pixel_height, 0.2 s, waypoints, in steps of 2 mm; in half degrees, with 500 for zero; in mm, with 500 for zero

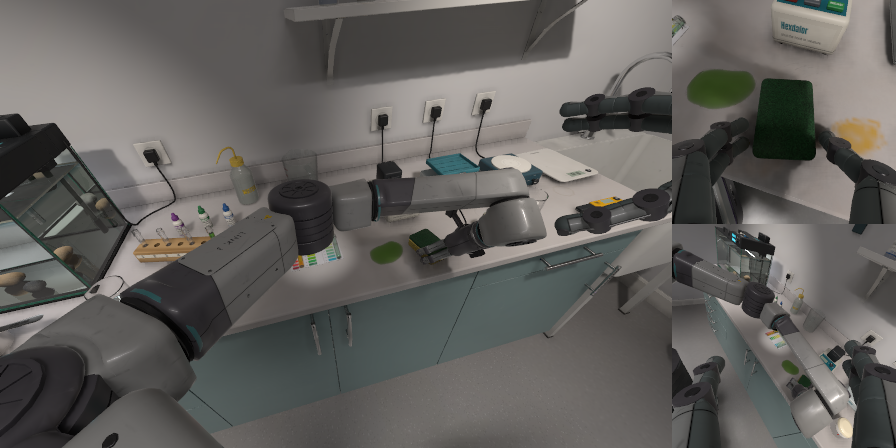R 242 146 249, -72 45 53, 40 -36 84, 126, tips 0 -75 146, 12 74 147, -12 74 147. L 232 511 482, -29 80 53, 88 0 47, 76, tips 0 47 146, 12 -46 146, -12 -46 146. Camera 1443, -4 65 76, 100 6 0

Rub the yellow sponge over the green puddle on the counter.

R577163648500500500500 L435249463500500500501t500501500i500500500m500500500
